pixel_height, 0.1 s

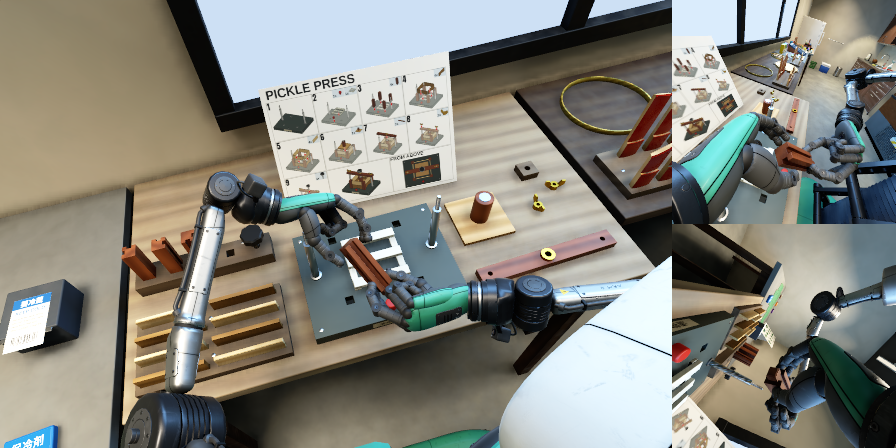R 19 620 322, -69 15 71, -72 0 -70, 22, tips 14 27 124, 24 63 126, 6 66 125, -10 43 56, -22 42 51. L -32 579 370, 56 62 -55, -69 -1 -72, 46, tips 15 -16 124, 24 -78 125, 6 -78 125, -10 -40 66, -22 -39 60. Base. Camera 796, -8 81 58, 100 10 0

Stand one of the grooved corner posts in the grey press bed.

R383283176500500500485t501515496i499493498m500492497r500500500l501499501 L350246217500500500497t500497500i500502500m500502500r500500500l500500500 B500500500
